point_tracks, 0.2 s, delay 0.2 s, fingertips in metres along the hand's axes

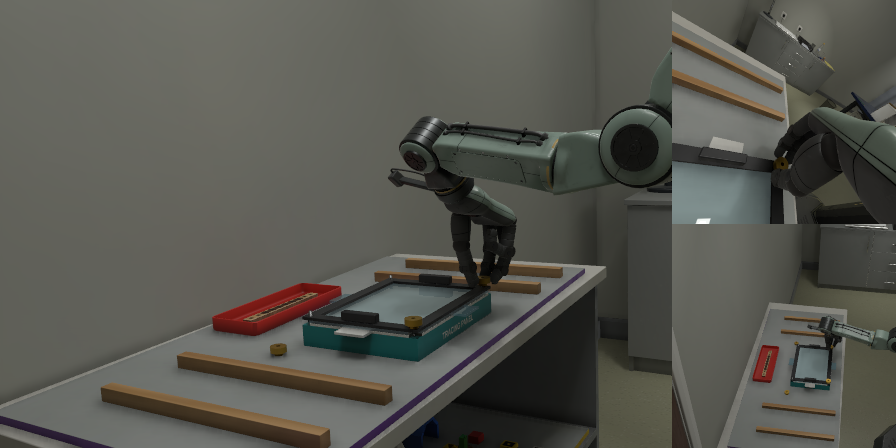R 249 86 1286, 6 99 14, 83 -13 54, 19, tips 20 38 149, 31 75 150, 8 76 150, -14 52 67. Base. Camera 370, -6 -99 -15
0: (477.8, 203.7, 1.269)
1: (472.1, 275.1, 1.276)
2: (488.5, 271.4, 1.297)
3 thumb: (0.020, 0.038, 0.149)
4 index: (0.031, 0.075, 0.150)
5 middle: (0.008, 0.076, 0.150)
6 ring: (-0.014, 0.052, 0.067)
base: (0.000, 0.000, 0.000)

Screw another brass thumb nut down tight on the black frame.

0: (477.5, 198.3, 1.267)
1: (474.9, 271.2, 1.262)
2: (484.7, 264.8, 1.308)
3 thumb: (0.020, 0.030, 0.148)
4 index: (0.031, 0.081, 0.150)
5 middle: (0.009, 0.083, 0.149)
6 ring: (-0.014, 0.049, 0.073)
